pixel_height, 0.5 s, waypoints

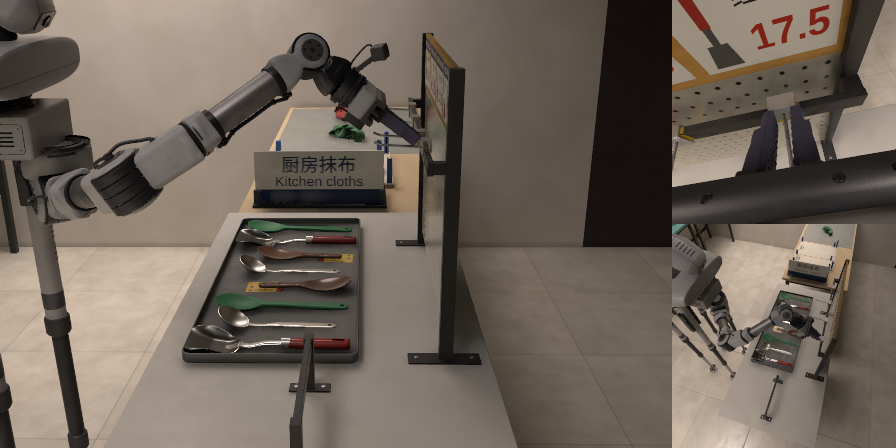R 126 292 1270, 79 61 -4, -4 0 -100, 14. Base. Camera 686, 0 34 94, 100 1 0

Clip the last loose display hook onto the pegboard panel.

R425138389500500500500 B500500500
